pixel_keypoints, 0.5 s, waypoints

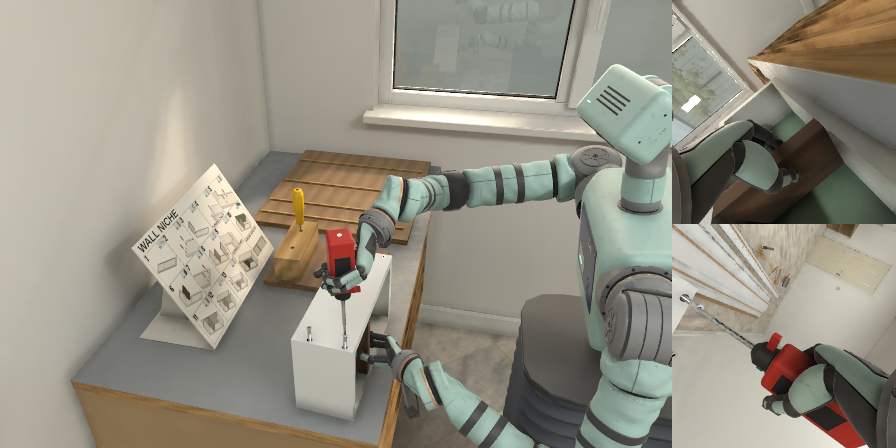R -23 92 924, -91 41 4, 22 57 -79, 12, tips 15 22 106, 18 51 100, 4 41 90. L 43 261 1164, -94 2 33, -28 51 -82, 11, tips 11 -28 104, 19 -52 105, 5 -52 105. Base. Camera 912, -2 -85 -52

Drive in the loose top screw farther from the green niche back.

R550541501484578496486590506t503535488i499480491m501487488 L575691501518692505520681497t509458472i498523488m498521487 B500500500
